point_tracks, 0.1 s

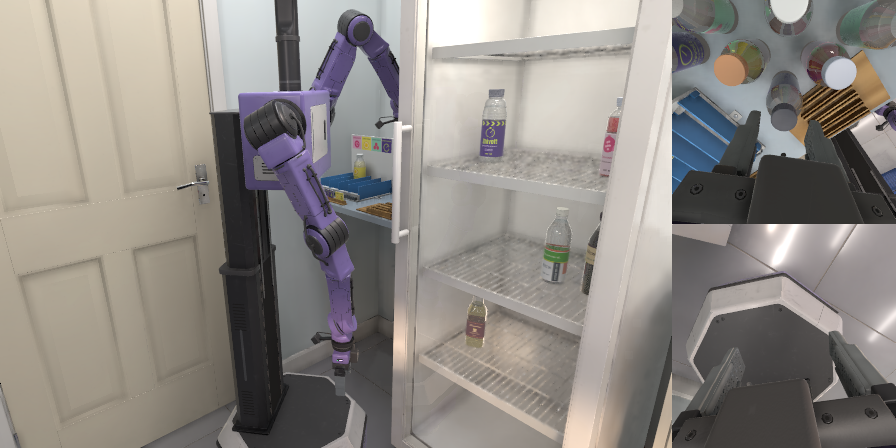R 23 489 1341, 2 95 30, -18 30 -94, 94. L 248 -242 1613, 2 95 31, -21 30 -93, 50. Base. Camera 1341, -2 -95 -30
0: (341.8, 346.2, 1.305)
1: (345.2, 368.2, 1.394)
2: (339.2, 391.6, 1.287)
10: (401.7, 126.1, 1.576)
11: (400.3, 160.3, 1.580)
12: (401.5, 157.2, 1.645)
base: (0.000, 0.000, 0.000)

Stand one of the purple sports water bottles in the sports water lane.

10: (401.6, 126.9, 1.578)
11: (400.4, 161.1, 1.581)
12: (401.5, 158.0, 1.647)
